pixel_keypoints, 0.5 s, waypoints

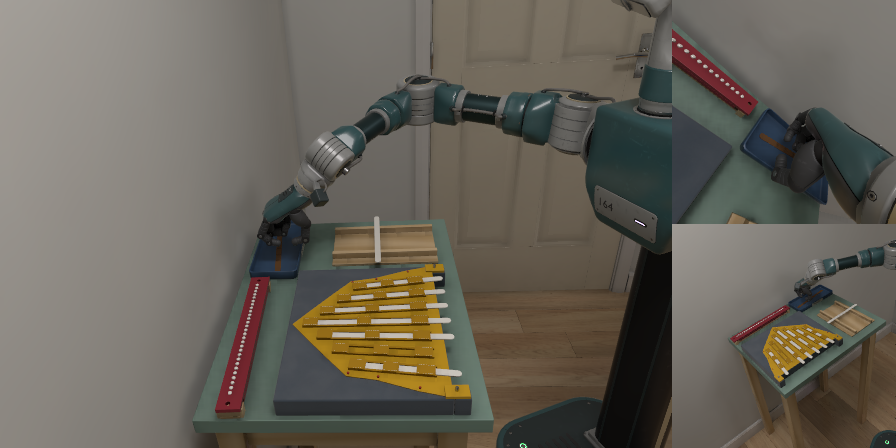R -102 45 1094, 7 81 59, -100 6 5, 11, tips 18 28 107, 18 65 108, 7 43 74, -10 40 66, -21 39 60. Base. Camera 1472, -7 -87 -49

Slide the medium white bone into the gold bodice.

R534446512545522501527523503t500499500i500500500m500500499r500500500l500500500 B500500500
